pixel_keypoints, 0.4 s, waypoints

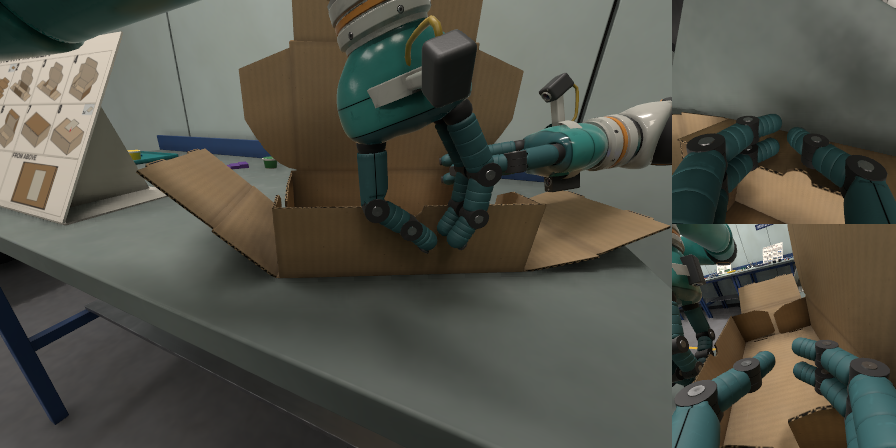R 147 -66 333, -98 16 8, 5 -20 98, 14, tips 0 -16 146, 12 15 147, -12 15 147. L 86 5 234, 36 86 36, -93 35 9, 5, tips 0 11 145, 12 -10 147, -12 -11 147. Base. Head 4 22. Camera 152, 0 -93 -38

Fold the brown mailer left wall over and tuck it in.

R719413529628437490611437547t500493500i500507500m500519501 L559292519582519515615500514t500501500i500500500m500499500 B500500500 E500499
